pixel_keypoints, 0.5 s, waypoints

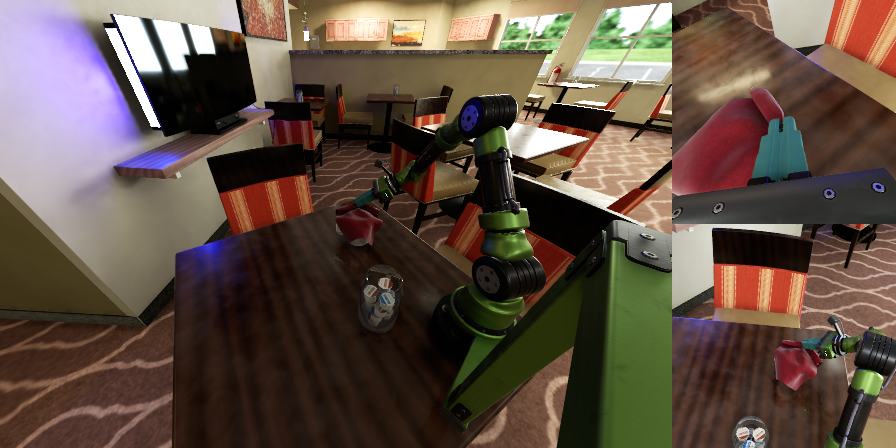R 85 -81 830, -82 43 39, 6 -61 79, 2. Camera 1385, 0 -80 -61

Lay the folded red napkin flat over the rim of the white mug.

R550441504522466509522464499
